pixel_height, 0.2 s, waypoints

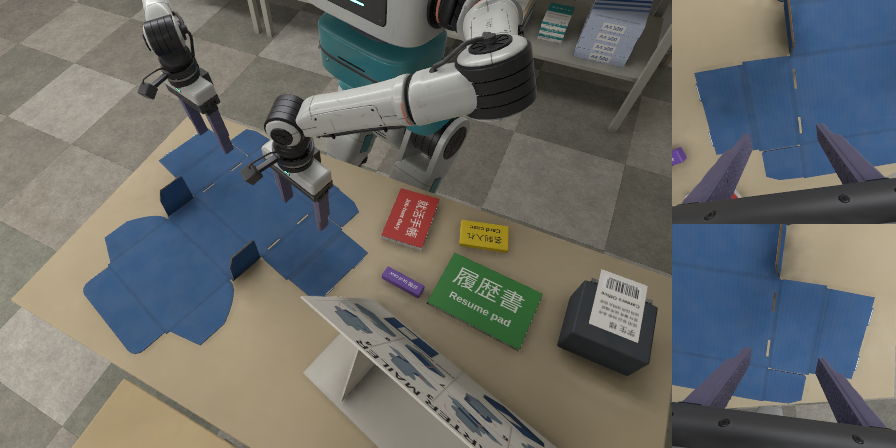R -327 736 739, 7 100 -3, -72 7 69, 90. L -109 736 527, -3 100 7, -73 -7 68, 90. Base. Camera 823, -5 83 55, 100 6 0

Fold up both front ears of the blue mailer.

R229128075503500499500 L322199075501500496500 B500500500
